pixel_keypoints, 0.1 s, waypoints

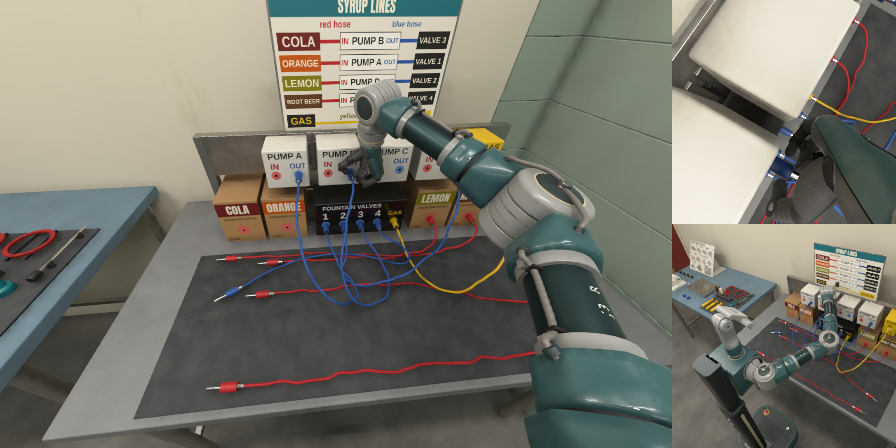R 37 -122 660, -64 45 63, 77 37 52, 18, tips 16 24 107, 18 69 108, 7 43 71, -10 41 61, -22 40 55. Base. Head -6 41. Camera 566, 0 -75 -66

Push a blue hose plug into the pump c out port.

R550386480511426487520434480t500500500i500501500m500500502r500498502l500500501 B500500500 E500504
